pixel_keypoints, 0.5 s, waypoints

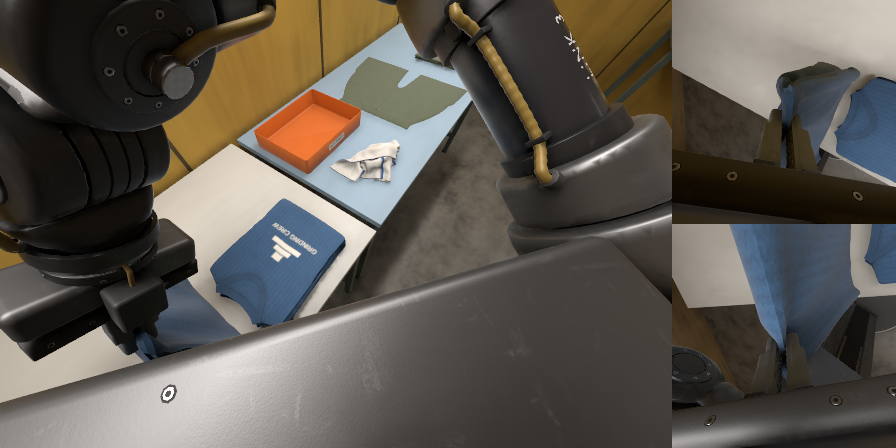R -212 118 238, -29 79 55, 49 -37 79, 7. L -386 11 299, -29 79 54, 50 -36 79, 7. Base. Head -15 60. Camera 1491, 0 -50 -87

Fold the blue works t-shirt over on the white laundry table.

R307553657315667628336646605 L205404618251514585229524602 B500500500
